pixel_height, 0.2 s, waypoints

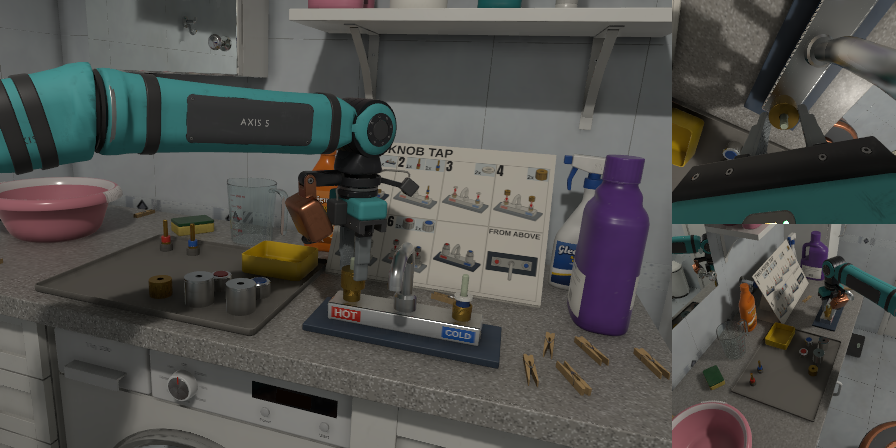R 40 283 784, 0 100 0, 43 0 -90, 39. Camera 381, 1 26 97, 100 -4 0

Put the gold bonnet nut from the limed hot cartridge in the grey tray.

R353259111500500500491
